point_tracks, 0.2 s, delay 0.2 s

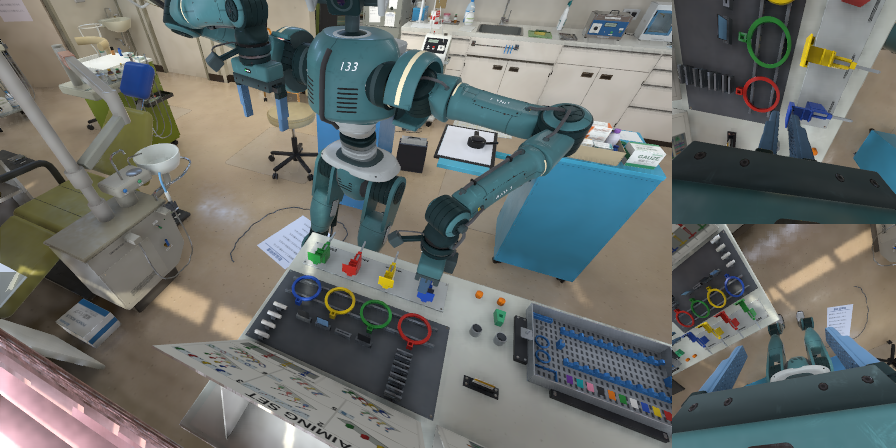R -163 -245 705, 0 73 69, -78 -43 46, 110. L 201 137 697, 0 73 69, 40 -63 67, 14. Base. Camera 1533, 0 -73 -69
0: (254.8, 59.6, 0.622)
1: (284.2, 124.5, 0.675)
2: (246.1, 109.3, 0.734)
10: (435.1, 247.7, 0.615)
11: (424.7, 277.5, 0.709)
12: (421.5, 288.9, 0.686)
base: (0.000, 0.000, 0.000)

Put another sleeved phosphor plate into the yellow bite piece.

0: (254.6, 59.8, 0.622)
1: (284.1, 124.7, 0.675)
2: (246.0, 109.5, 0.734)
10: (400.1, 271.5, 0.599)
11: (394.2, 298.7, 0.692)
12: (389.9, 311.1, 0.670)
